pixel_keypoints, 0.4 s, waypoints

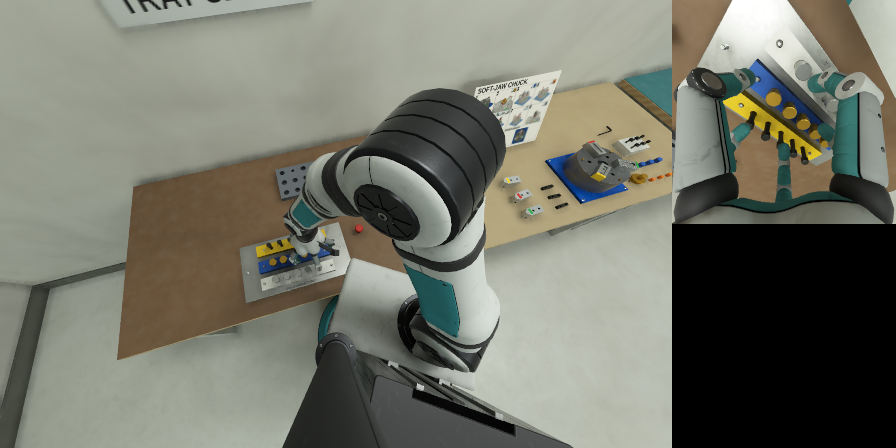R -89 91 791, -1 42 91, -99 11 -5, 100, tips 0 -63 147, 52 -17 146, 33 45 147, -32 45 146, -53 -17 147. Base. Head 18 66. Camera 875, 0 -41 -91

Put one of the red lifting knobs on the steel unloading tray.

R494494534506508535484521525t500515500i483506500m489485500r511485500l517506500 B500500500
